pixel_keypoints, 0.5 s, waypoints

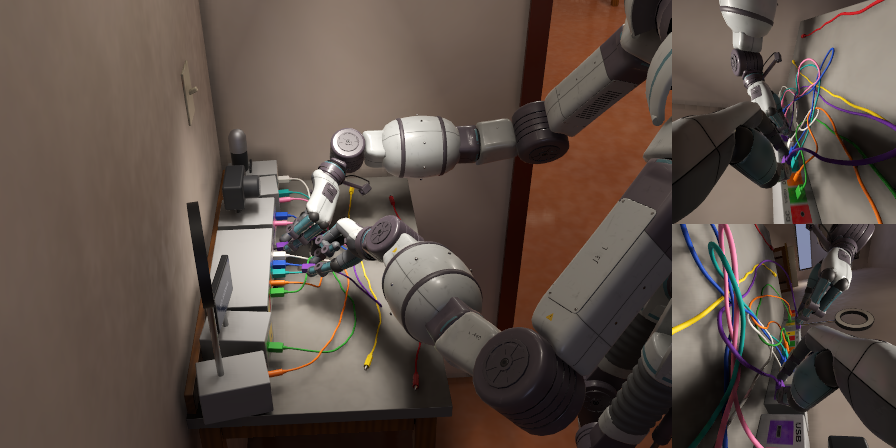R -106 40 1769, -71 67 24, 7 40 -91, 3, tips 18 40 153, 27 71 156, 9 56 78. L -40 83 1633, -72 52 45, 3 68 -73, 3, tips 17 -41 153, 24 -74 155, 9 -56 79. Base. Camera 1084, -4 -82 -57

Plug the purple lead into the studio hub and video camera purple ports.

R486474501449526499448529502t508534487i503468485m500500501 L522515500480564502480554499t503492498i501505499m500500500 B500500500
